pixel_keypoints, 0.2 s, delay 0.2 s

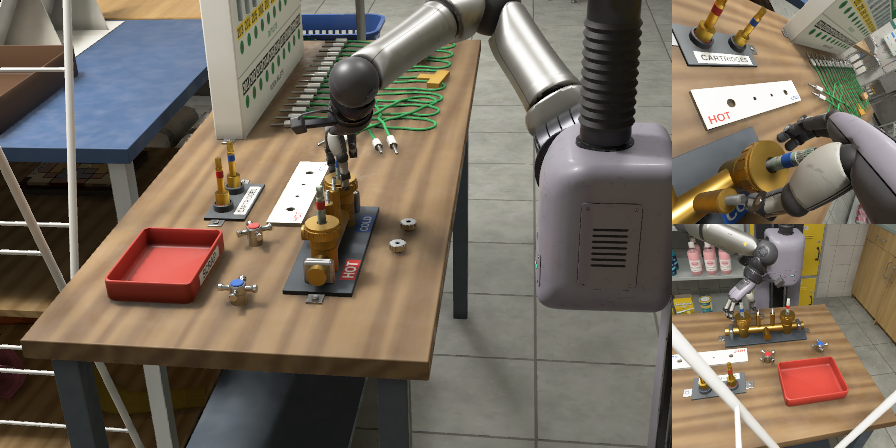R 7 -77 1514, 7 90 43, -18 -42 89, 58, tips 12 4 105, 20 74 105, 5 75 105, -8 34 54. Base. Camera 1495, -6 -89 -44

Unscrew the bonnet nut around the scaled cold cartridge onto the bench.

R499320501483441510525417493t500500500i500500500m500500500r500500501 B500500500
